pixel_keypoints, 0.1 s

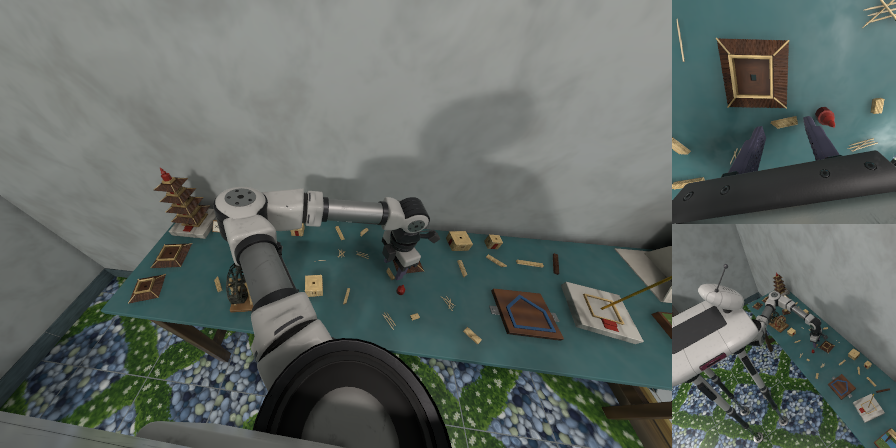R 175 132 680, 0 68 73, 36 68 -64, 54. Base. Camera 631, 0 -67 -74

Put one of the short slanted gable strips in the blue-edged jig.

R563533521
